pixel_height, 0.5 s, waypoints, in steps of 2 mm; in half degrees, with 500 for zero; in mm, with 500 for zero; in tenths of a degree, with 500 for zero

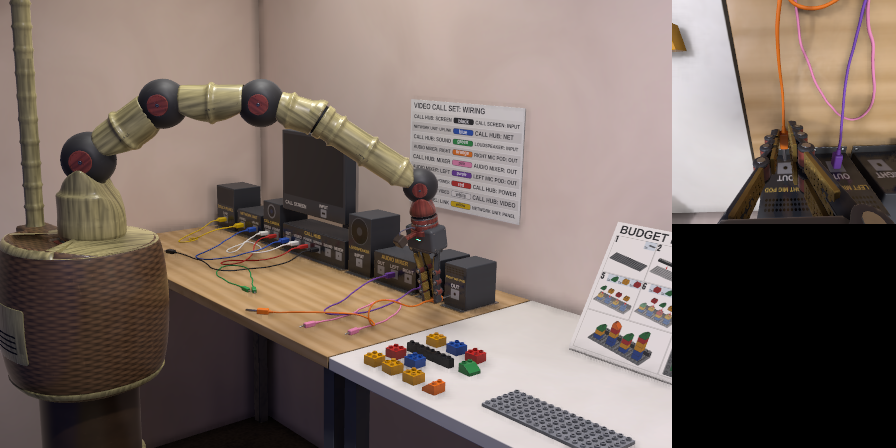R 240 598 1943, 15 98 11, -61 0 79, 13. Base. Camera 1451, 0 21 98, 100 0 0

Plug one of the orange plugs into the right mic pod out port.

R440290428499499504487 B500500500
